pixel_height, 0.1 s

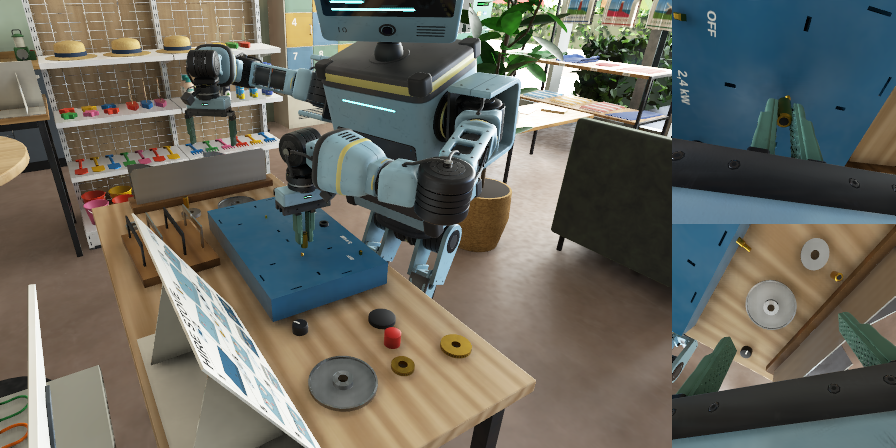R -350 395 1283, 0 100 -1, -99 0 16, 110. L -70 503 908, 0 100 -1, -87 -1 -49, 14. Base. Camera 614, 0 46 89, 100 0 0

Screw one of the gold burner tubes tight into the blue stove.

R212139219 L302237108500500500486 B500500500
